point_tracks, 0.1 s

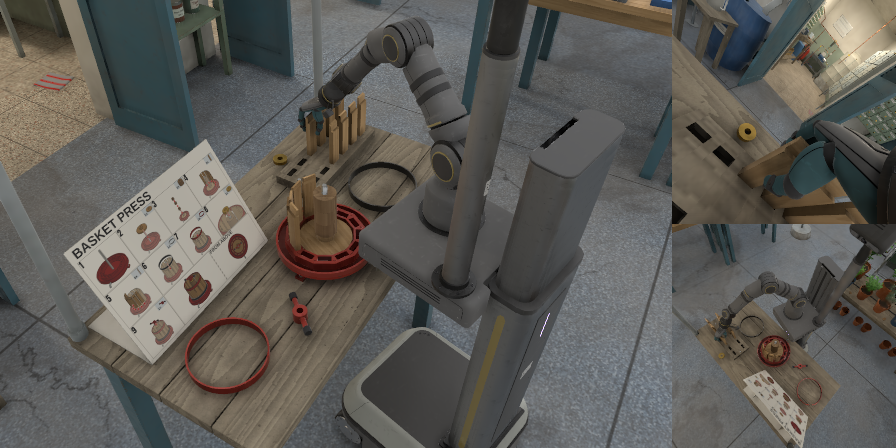R -68 -266 1694, 0 71 70, -85 -37 38, 26, tips 13 20 105, 17 59 106, 3 58 105. Base. Camera 1108, 0 -71 -70
0: (309.2, 91.4, 1.610)
1: (317.7, 130.9, 1.685)
2: (303.8, 125.8, 1.703)
3: (0.013, 0.020, 0.105)
4: (0.017, 0.059, 0.106)
5: (0.003, 0.058, 0.105)
base: (0.000, 0.000, 0.000)

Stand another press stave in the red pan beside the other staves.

0: (309.2, 91.6, 1.610)
1: (317.3, 131.0, 1.686)
2: (304.1, 126.2, 1.702)
3: (0.013, 0.022, 0.105)
4: (0.017, 0.055, 0.106)
5: (0.003, 0.056, 0.105)
